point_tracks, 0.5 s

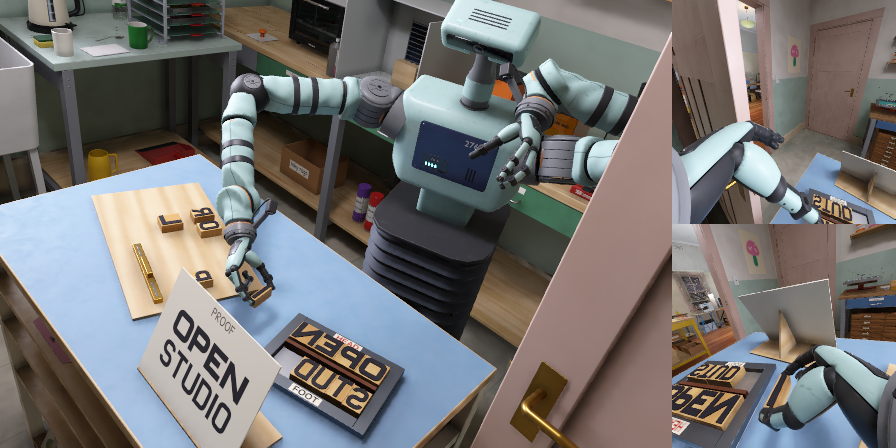R -146 132 1035, 59 81 -1, -55 39 -74, 30, tips 13 11 104, 13 68 105, 5 38 53. L 245 -93 865, -79 60 13, -23 -48 85, 81, tips 13 10 103, 18 -89 104, 3 -89 105. Base. Camera 771, 15 -82 -55
0: (223.0, 241.1, 1.036)
1: (267.6, 285.6, 1.053)
2: (250.8, 298.1, 1.017)
3: (0.013, 0.011, 0.104)
4: (0.013, 0.068, 0.105)
5: (0.005, 0.038, 0.053)
10: (550.1, 118.1, 0.849)
11: (473.5, 153.3, 0.907)
12: (502.9, 177.9, 0.822)
13: (0.013, 0.010, 0.103)
14: (0.018, -0.089, 0.104)
15: (0.003, -0.089, 0.105)
base: (0.000, 0.000, 0.000)

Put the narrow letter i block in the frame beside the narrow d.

0: (241.1, 278.9, 0.959)
1: (287.3, 326.9, 0.976)
2: (276.2, 337.8, 0.950)
3: (0.014, 0.025, 0.102)
4: (0.014, 0.054, 0.103)
10: (550.7, 118.3, 0.849)
11: (473.9, 153.4, 0.907)
12: (503.4, 178.1, 0.822)
